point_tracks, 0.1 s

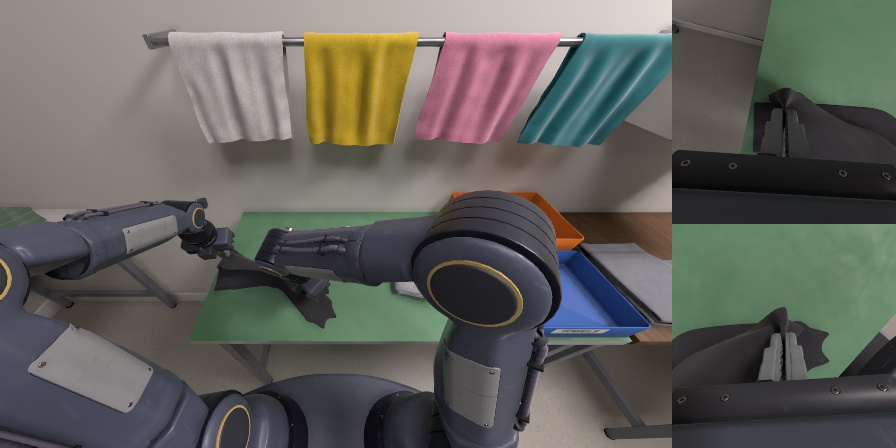R -47 161 591, 25 49 83, 69 51 -51, 3. L -332 87 665, -4 45 89, 99 -10 10, 3. Base. Head 0 45. Camera 622, 0 -71 -71
0: (300.0, 269.4, 0.491)
1: (314.5, 281.2, 0.597)
2: (320.2, 286.9, 0.585)
10: (203.6, 236.1, 0.558)
11: (227.1, 251.9, 0.666)
12: (218.9, 252.8, 0.663)
base: (0.000, 0.000, 0.000)
head: (0.001, 0.786)

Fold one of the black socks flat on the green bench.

0: (299.1, 275.8, 0.503)
1: (313.6, 286.5, 0.608)
2: (318.7, 291.7, 0.597)
10: (203.8, 242.3, 0.569)
11: (226.5, 256.9, 0.676)
12: (219.1, 257.8, 0.674)
